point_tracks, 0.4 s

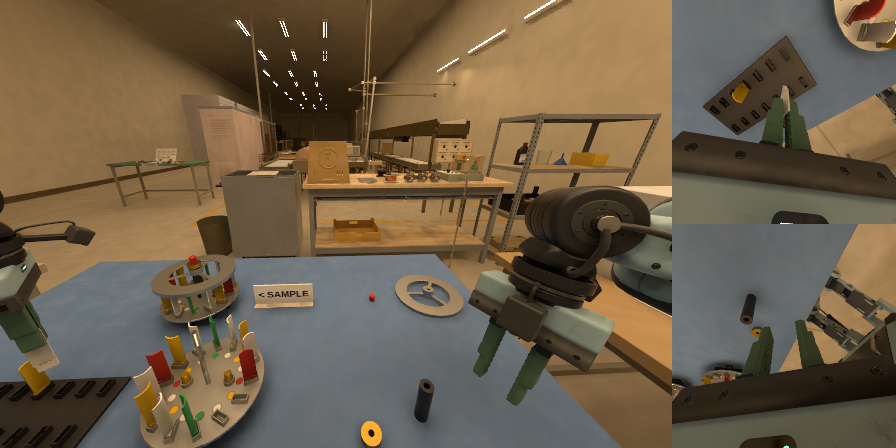R 204 193 280, -24 95 21, 53 31 -79, 28. L -438 165 323, 0 94 35, 69 26 -68, 5. Base. Camera 434, 0 -94 -35
0: (539.5, 292.3, 0.255)
1: (478.2, 361.4, 0.299)
2: (521.1, 394.6, 0.261)
10: (-13.9, 264.8, 0.281)
11: (29.1, 342.8, 0.314)
12: (33.3, 332.3, 0.331)
base: (0.000, 0.000, 0.000)

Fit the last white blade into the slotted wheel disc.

0: (539.5, 292.3, 0.255)
1: (478.1, 361.4, 0.300)
2: (521.0, 394.5, 0.261)
10: (54.4, 260.7, 0.267)
11: (87.1, 343.6, 0.299)
12: (97.2, 332.2, 0.317)
